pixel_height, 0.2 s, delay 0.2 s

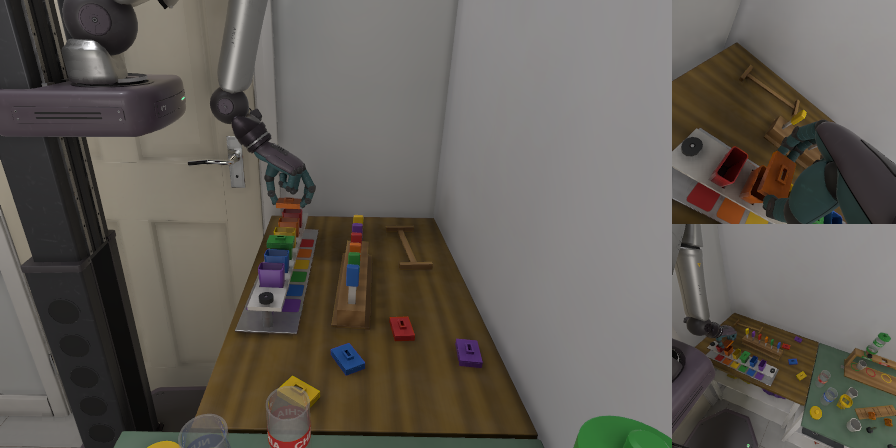R -103 352 889, -1 100 -2, 100 1 -6, 48, tips 16 17 124, 24 79 125, 6 79 125, -10 43 56, -22 42 51. Camera 493, 0 42 91, 100 -1 0

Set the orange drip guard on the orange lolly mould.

R289211109485500510485t502522495i499488498m500489498r500500500l500500500
